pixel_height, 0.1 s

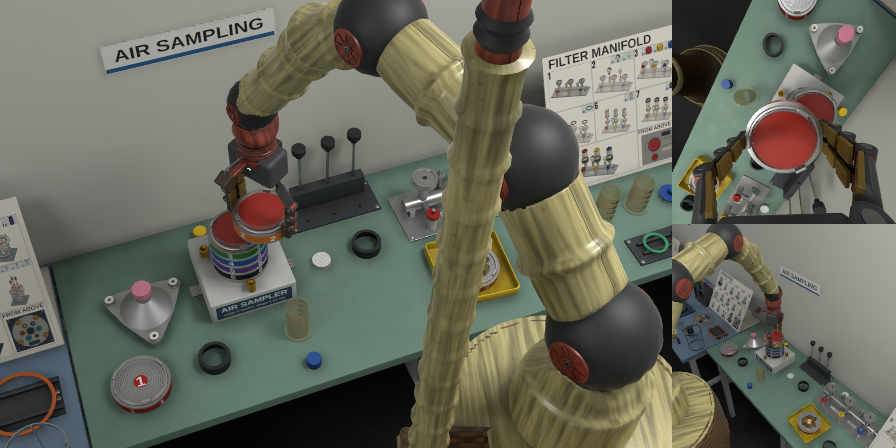R -123 1280 1036, 0 100 0, -81 0 58, 106. Base. Camera 1500, 0 78 62, 100 -1 0

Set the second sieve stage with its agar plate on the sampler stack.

R251209227500519501489
